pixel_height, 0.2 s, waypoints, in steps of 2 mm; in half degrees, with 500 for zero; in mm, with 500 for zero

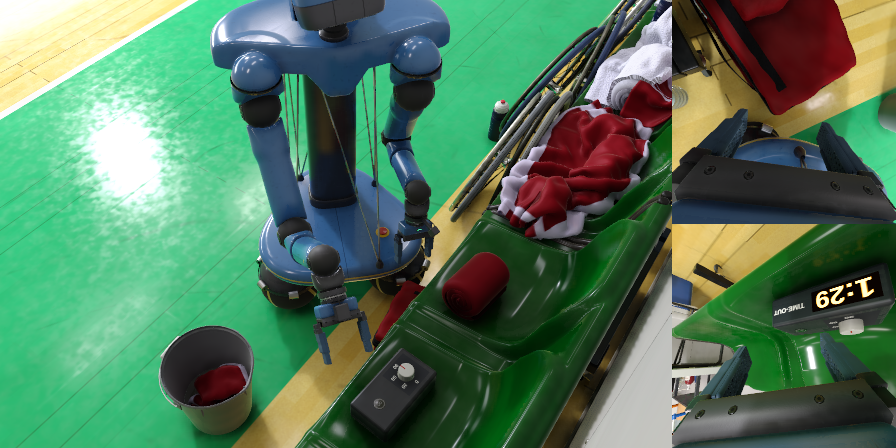R 0 1346 787, 24 59 -77, 91 13 38, 93. L 209 1614 1290, -2 95 -31, -93 -14 -35, 94. Camera 1997, -2 75 66, 100 2 0

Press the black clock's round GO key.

R343347325501501499501 L412254191
